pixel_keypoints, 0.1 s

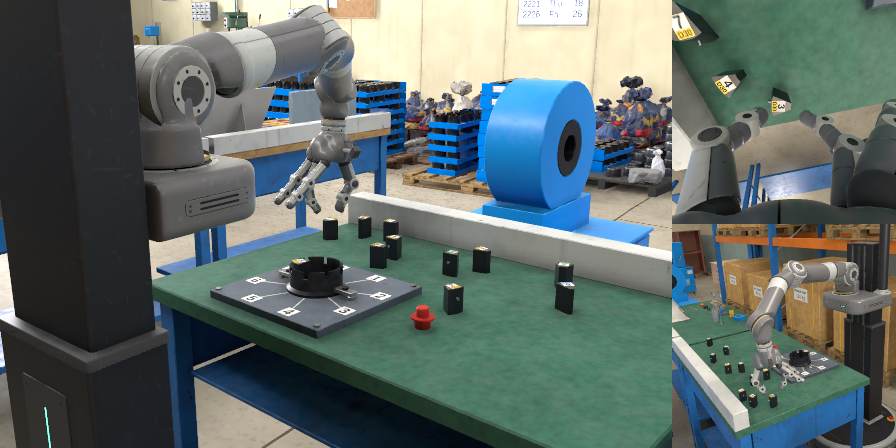R -18 -49 1791, -6 98 21, -83 6 -55, 42, tips 0 -34 176, 30 124 157, 0 32 178, -30 122 159. Base. Camera 512, -1 -96 -26

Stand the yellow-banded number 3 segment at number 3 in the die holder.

R495395500502468500481469500t500500500i500500500m500500500r500504497 B500500500
